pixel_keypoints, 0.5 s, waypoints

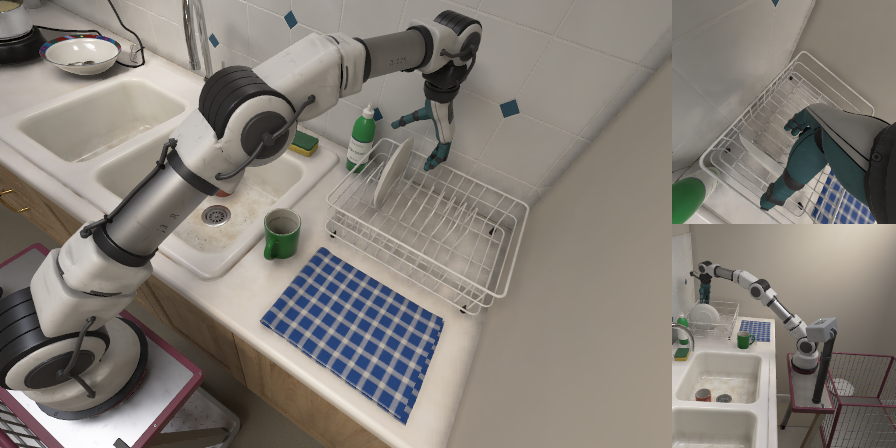R 180 -187 752, -52 31 80, 73 64 23, 96, tips 15 -12 123, 21 105 124, 4 106 125, -12 106 122. Camera 823, 14 -63 -76

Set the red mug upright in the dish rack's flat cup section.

R610293442547324440586374449t500500500i500500500m500501500r500501500
